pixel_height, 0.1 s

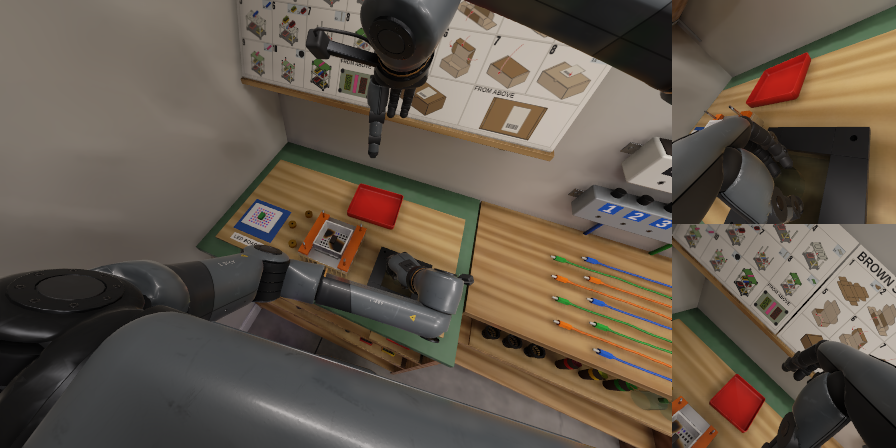R 77 259 377, 0 100 0, 27 0 96, 96, tips 17 -13 122, 29 106 123, 6 107 125, -18 107 121. L 184 663 265, 0 100 0, 37 0 -93, 31, tips 17 -23 123, 26 -71 125, 6 -71 124, -13 -42 57. Base. Head 16 56. Camera 712, 0 83 56, 100 0 0

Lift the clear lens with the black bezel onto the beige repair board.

R379127453 L399277045500500500485t503472491i499516496m500515495r500501500 B500500500 E500500
